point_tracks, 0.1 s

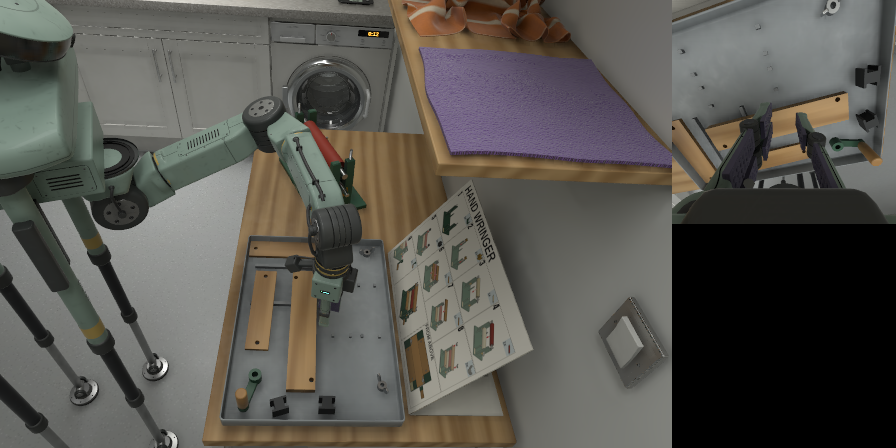R -18 176 910, -7 70 71, -24 68 -69, 29. Base. Camera 890, 7 -70 -71
0: (330.0, 273.4, 0.824)
1: (329.0, 300.4, 0.927)
2: (322.9, 320.2, 0.893)
base: (0.000, 0.000, 0.000)

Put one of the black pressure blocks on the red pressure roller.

0: (330.1, 306.1, 0.795)
1: (328.3, 330.5, 0.897)
2: (324.3, 352.7, 0.862)
